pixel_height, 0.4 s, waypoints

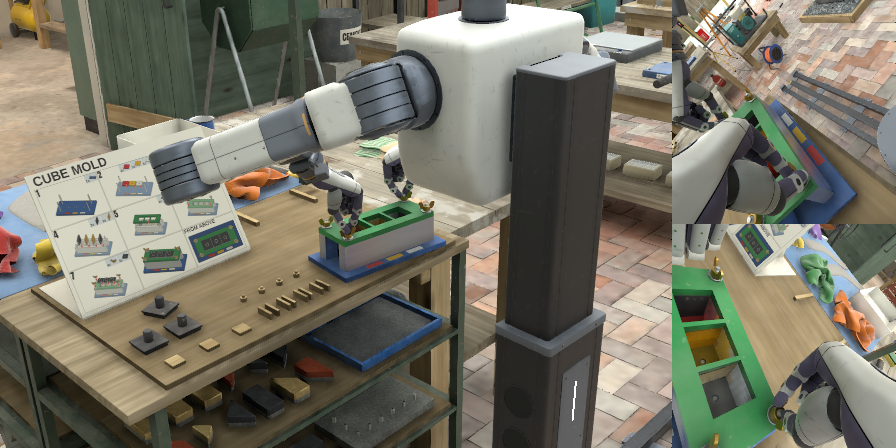R 116 743 1804, 2 100 -1, -95 2 30, 0, tips 1 39 121, 18 50 121, 7 44 70, -10 41 62, -21 40 56. L -11 739 1626, -1 100 2, -90 0 -43, 0, tips 29 -43 122, 16 -55 124, 6 -44 73, -10 -41 65, -21 -39 58. Base. Camera 861, -2 41 91, 100 4 0

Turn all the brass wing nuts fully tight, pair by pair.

R400182142498444502512t514488504i497517504m500500503r500499503l500500503 L344215146501442499513t486517503i498489501m500500501r500500500l500500500 B500500500
